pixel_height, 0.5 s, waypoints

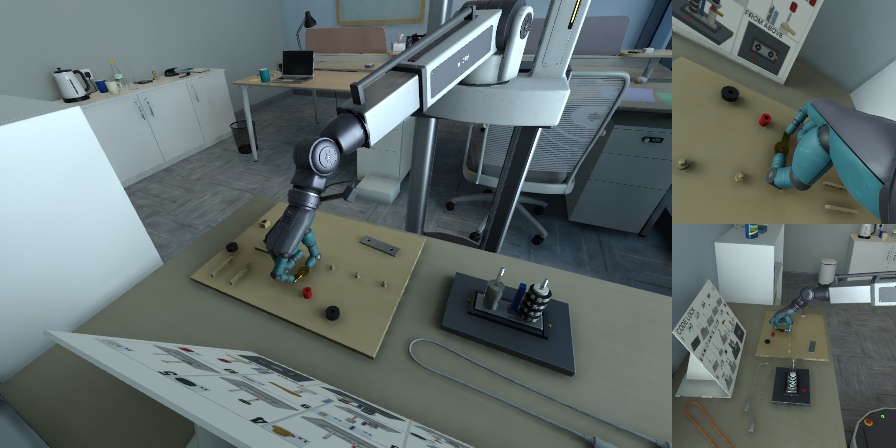R -93 426 420, 9 99 -8, -65 0 -76, 14, tips 17 23 105, 17 72 105, 7 32 76, -8 29 70, -16 30 61. Base. Camera 443, -3 59 81, 100 6 0

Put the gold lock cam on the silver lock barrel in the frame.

R330269044499529500486t500504499i501495499m500501496r500500495l501500500 B500500500
